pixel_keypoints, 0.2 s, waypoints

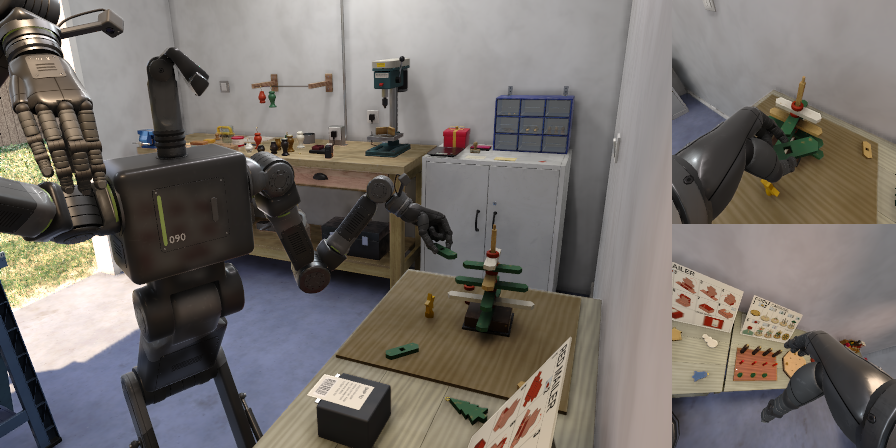R -305 -63 630, 4 94 33, 60 24 -76, 96, tips 15 -12 123, 21 106 124, 4 106 125, -13 107 122, -28 104 102. L 274 61 1362, 29 91 -31, -92 16 -36, 13, tips 15 -26 124, 16 -64 125, 7 -45 63, -10 -43 56, -22 -41 51. Base. Camera 739, -4 -94 -33

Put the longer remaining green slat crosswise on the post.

R226265499237409500259433500 L597455473614517477620515476t502484496i502514496m500500500r500500500l501501501 B500500500
